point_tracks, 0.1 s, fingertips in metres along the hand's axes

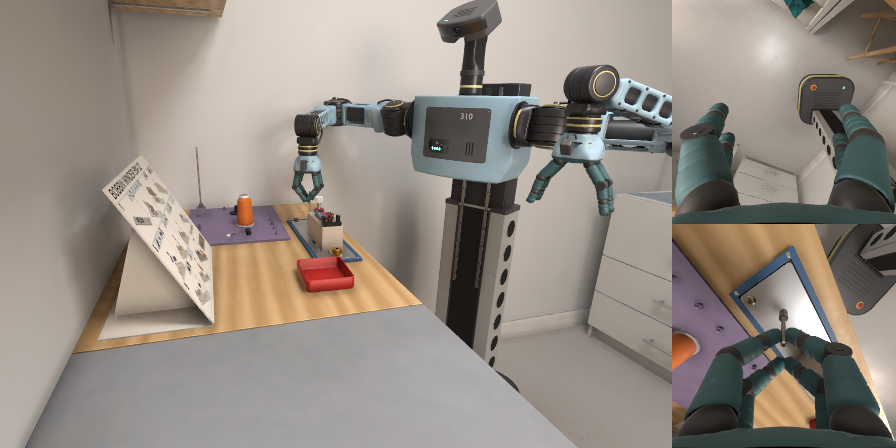R -89 -85 1312, -1 96 29, 97 8 -22, 1, tips 18 -9 130, 19 8 131, -19 6 130, -19 -5 130. L 465 -46 827, -2 96 29, -71 -22 67, 112, tips 19 66 131, 19 -66 131, -19 -66 131, -19 66 131. Base. Camera 406, 2 -96 -29
0: (306.8, 158.1, 1.277)
1: (303.9, 195.8, 1.314)
2: (310.1, 196.3, 1.310)
3 thumb: (0.018, -0.009, 0.130)
4 index: (0.019, 0.008, 0.131)
5 middle: (-0.019, 0.006, 0.130)
6 ring: (-0.019, -0.005, 0.130)
10: (579.3, 139.0, 0.792)
11: (533.9, 194.5, 0.871)
12: (605.9, 206.4, 0.783)
13 thumb: (0.019, 0.066, 0.131)
14 index: (0.019, -0.066, 0.131)
15 middle: (-0.019, -0.066, 0.131)
16 ring: (-0.019, 0.066, 0.131)
base: (0.000, 0.000, 0.000)

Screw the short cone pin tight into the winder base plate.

0: (303.7, 157.4, 1.283)
1: (302.2, 194.7, 1.326)
2: (305.7, 195.9, 1.311)
3 thumb: (0.018, 0.001, 0.126)
4 index: (0.019, -0.007, 0.123)
5 middle: (-0.019, -0.008, 0.123)
6 ring: (-0.019, 0.009, 0.123)
10: (579.4, 138.9, 0.792)
11: (534.0, 194.4, 0.871)
12: (605.9, 206.2, 0.783)
